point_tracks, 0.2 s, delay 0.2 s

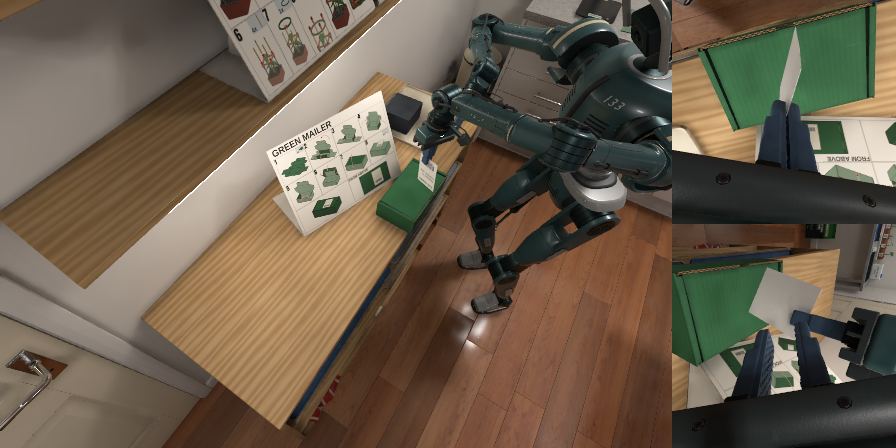R 344 -266 1102, -47 88 7, -9 4 -100, 20. L 270 -192 1092, -5 59 81, -88 36 -31, 0. Base. Camera 1863, 0 -53 -85
0: (469.6, 98.2, 1.093)
1: (448.1, 135.7, 1.122)
2: (451.1, 133.0, 1.082)
10: (436.8, 125.9, 0.995)
11: (423.2, 159.3, 1.089)
12: (428.6, 157.2, 1.096)
base: (0.000, 0.000, 0.000)

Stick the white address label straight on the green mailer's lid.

0: (458.0, 91.7, 1.041)
1: (445.7, 128.5, 1.132)
2: (446.7, 134.0, 1.100)
10: (449.6, 135.6, 0.980)
11: (425.4, 160.1, 1.084)
12: (431.7, 161.0, 1.088)
